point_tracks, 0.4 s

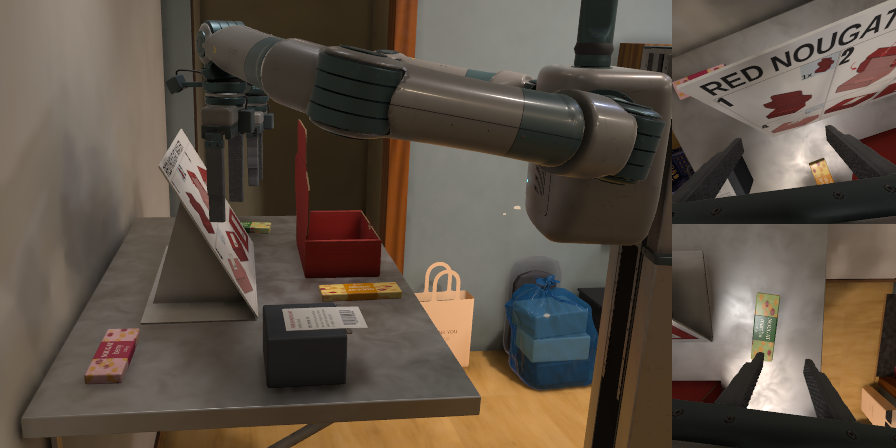R -198 -113 1663, -1 96 27, 2 -27 96, 62. L -182 -33 1128, -2 96 27, 7 -27 96, 128. Base. Camera 468, 2 -96 -27
0: (253.6, 128.4, 1.630)
1: (252.3, 180.6, 1.623)
2: (256.9, 173.8, 1.702)
10: (224.9, 131.3, 1.096)
11: (235.9, 193.1, 1.199)
12: (215.7, 214.2, 1.057)
base: (0.000, 0.000, 0.000)

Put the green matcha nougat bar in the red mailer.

0: (237.0, 148.0, 1.592)
1: (235.3, 201.6, 1.586)
2: (240.3, 193.4, 1.665)
10: (224.9, 131.3, 1.095)
11: (236.0, 193.1, 1.199)
12: (215.7, 214.4, 1.057)
